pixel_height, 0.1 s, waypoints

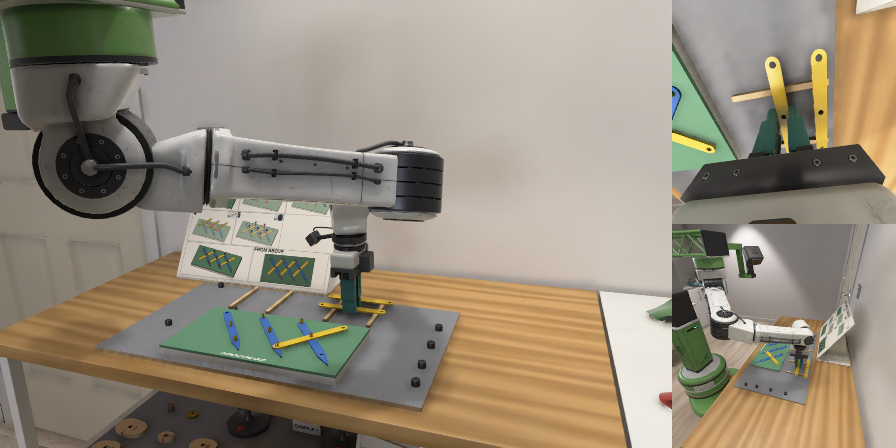R 16 433 1012, 0 100 0, 37 0 93, 15. Base. Camera 461, -1 25 97, 100 4 0

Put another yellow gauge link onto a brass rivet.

R350303030500499500485 B500500500
